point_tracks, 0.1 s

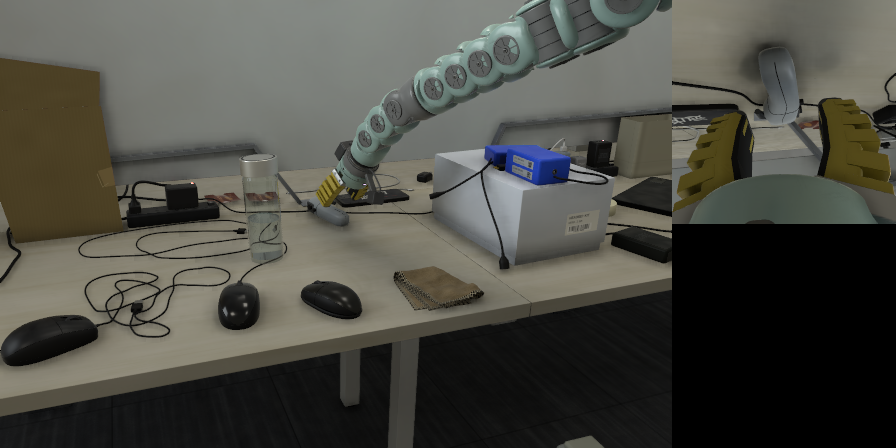R 8 -59 1235, -38 57 73, -80 20 -57, 52. Camera 437, 0 -94 -35
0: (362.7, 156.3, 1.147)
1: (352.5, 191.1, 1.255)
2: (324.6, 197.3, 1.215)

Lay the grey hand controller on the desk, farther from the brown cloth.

0: (362.8, 156.3, 1.147)
1: (352.3, 191.1, 1.255)
2: (325.0, 197.2, 1.215)
